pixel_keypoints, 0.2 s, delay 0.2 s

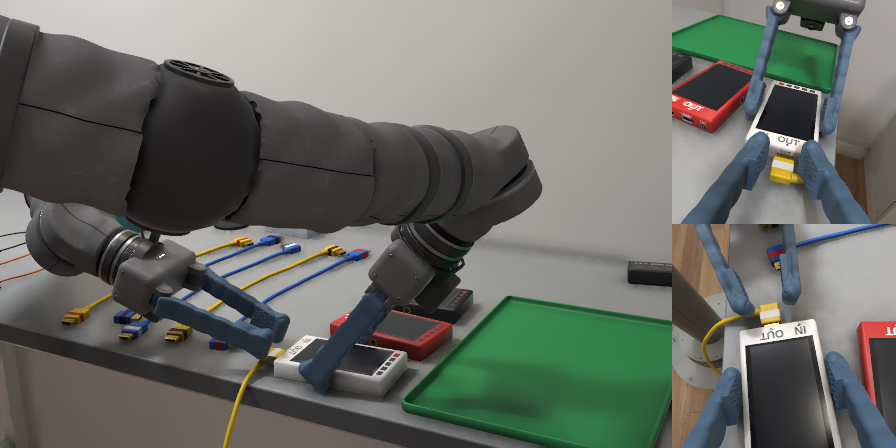R 1 133 856, -53 70 47, 43 -26 87, 71. L -74 116 882, 88 43 -19, -32 26 -91, 27. Camera 1184, -3 -96 -27

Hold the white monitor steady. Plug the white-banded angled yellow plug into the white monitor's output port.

R566574500483715505517670495 L330593524405684512428660509
